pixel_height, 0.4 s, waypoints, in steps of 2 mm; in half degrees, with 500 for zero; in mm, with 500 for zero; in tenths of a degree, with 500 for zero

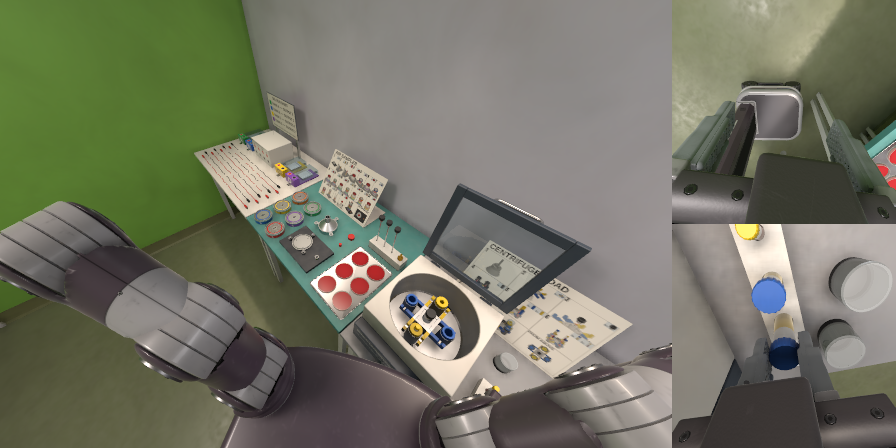R 425 844 33, -1 100 -1, 61 0 -79, 29. L -425 665 203, -1 100 0, 43 0 90, 94. Base. Camera 1732, 0 73 68, 100 0 0

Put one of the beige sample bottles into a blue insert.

R496391513501499500496 L182333534500500500500 B500500500
